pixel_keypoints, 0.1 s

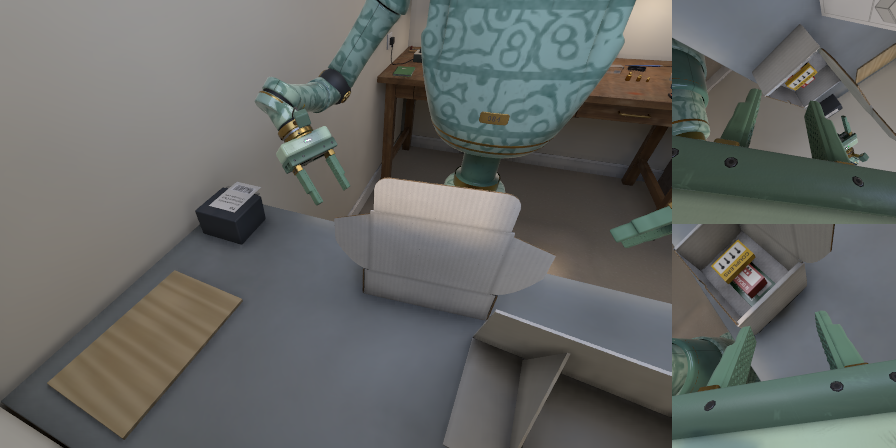R -10 -67 693, 51 86 4, -77 47 -43, 60. L 443 19 523, -63 45 63, -76 -19 -62, 45. Base. Camera 559, -4 -77 -64

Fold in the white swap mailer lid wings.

R456375475504437480475465474 L880468481781511479786516490 B500500500
